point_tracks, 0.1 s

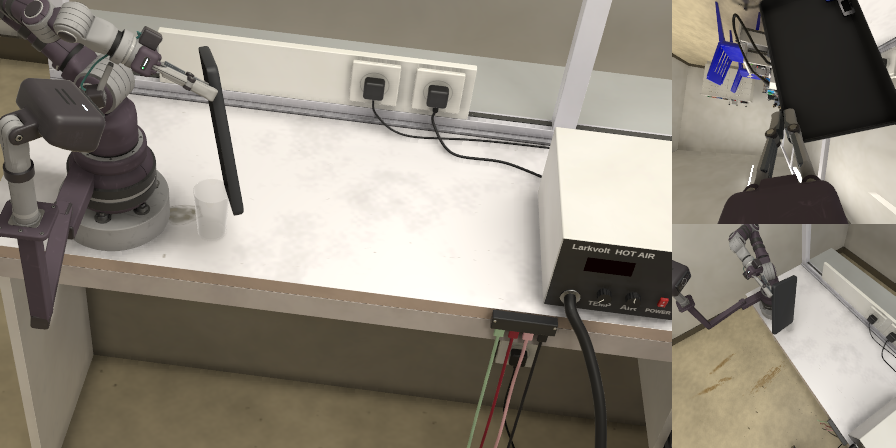R -177 -181 1473, 84 41 37, -21 -38 90, 2. Camera 1962, 7 -73 -68
0: (121.5, 46.4, 1.429)
1: (203.7, 90.3, 1.463)
2: (202.0, 85.9, 1.483)

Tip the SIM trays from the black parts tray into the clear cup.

0: (119.3, 48.1, 1.430)
1: (202.0, 90.7, 1.464)
2: (200.6, 86.6, 1.482)
